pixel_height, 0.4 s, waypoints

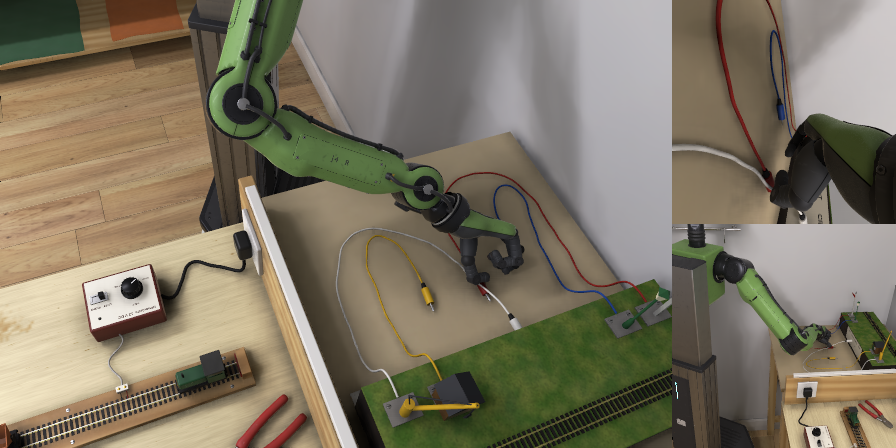R 323 822 449, 31 66 -68, 92 -5 38, 12, tips 18 28 106, 17 67 107, 7 43 74, -10 41 66. Base. Camera 841, 6 83 55, 100 -7 0

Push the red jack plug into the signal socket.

R483286007501500504501t500499500i500500500m500500500r500500500 B500500500
